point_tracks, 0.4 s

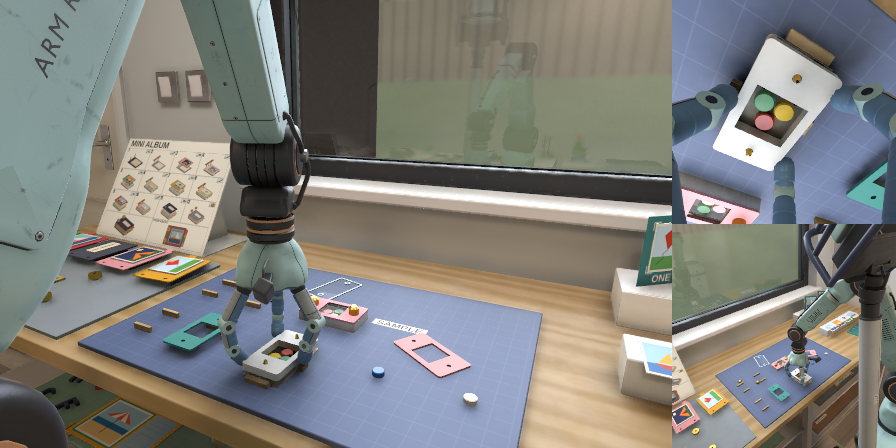R -82 161 592, 0 97 25, -89 -12 45, 73, tips 0 -45 147, 39 23 146, -38 22 146. Base. Camera 338, 0 -97 -26
0: (270.8, 258.5, 0.562)
1: (303.5, 352.4, 0.571)
2: (246.0, 335.7, 0.613)
3: (0.000, -0.045, 0.147)
4: (0.039, 0.023, 0.146)
5: (-0.038, 0.022, 0.146)
base: (0.000, 0.000, 0.000)

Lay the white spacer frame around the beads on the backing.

0: (270.8, 261.7, 0.563)
1: (303.2, 355.2, 0.572)
2: (246.5, 338.5, 0.614)
3: (0.000, -0.044, 0.147)
